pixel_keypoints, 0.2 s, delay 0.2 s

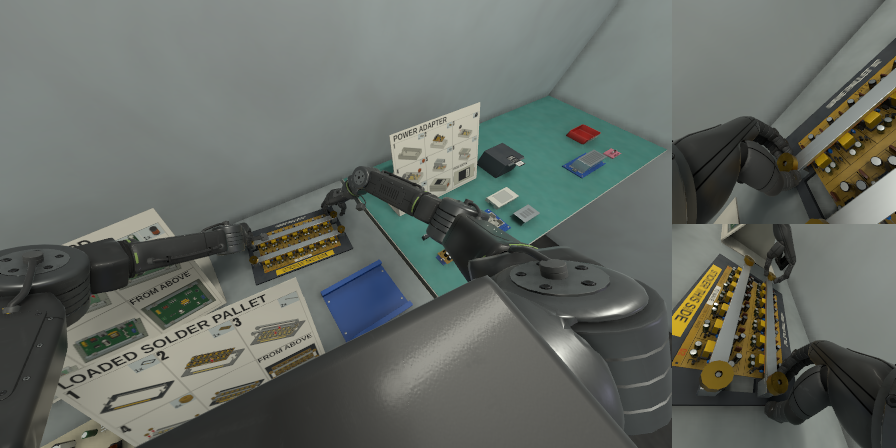R -5 -40 819, 0 56 83, -99 -12 8, 35, tips 13 16 105, 19 64 105, 5 63 105, -8 33 55, -18 32 49. L -288 61 749, 0 57 82, 37 76 -53, 19, tips 14 -24 104, 20 -55 105, 5 -55 105, -8 -34 49, -18 -34 44. Base. Camera 1498, 0 -56 -83

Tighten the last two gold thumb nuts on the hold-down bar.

R497449499503483500491481498t500500499i501497500m500499500r500501500l500500500 L401495496413530503416521493t498489497i499503499m500504499r500499499l500499499 B500500500
